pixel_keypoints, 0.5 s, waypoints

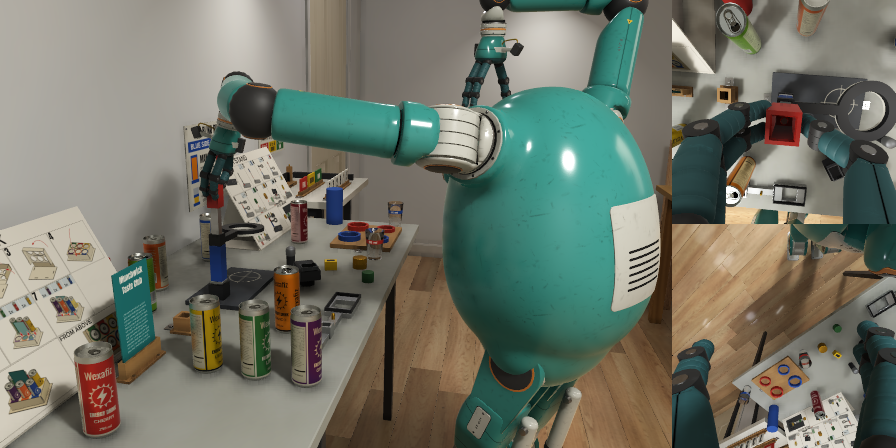R 369 -299 1384, 0 97 26, -77 17 -62, 126, tips 0 -75 146, 12 74 147, -12 74 147. L -274 -76 1297, -27 93 26, 23 -20 95, 21, tips 0 19 144, 12 -19 146, -12 -19 146. Base. Camera 523, 0 -97 -25

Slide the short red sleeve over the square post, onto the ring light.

R654237500 L392411510382484504377487515t500464479i500532484m500532484 B500500500
